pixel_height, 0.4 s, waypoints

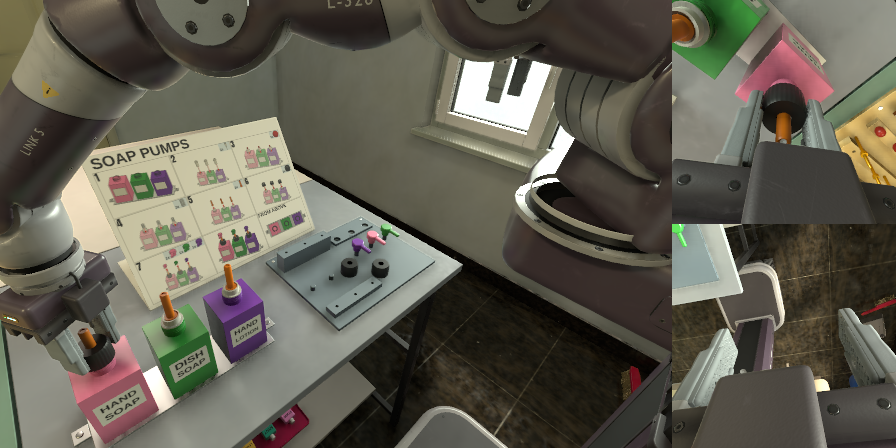R 379 157 782, 0 100 0, 73 -1 68, 94. L -292 383 271, 1 100 0, -27 0 -96, 37. Base. Camera 519, 3 55 83, 100 -5 0

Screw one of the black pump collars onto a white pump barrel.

R504092362 L093350129500500501497 B500500500
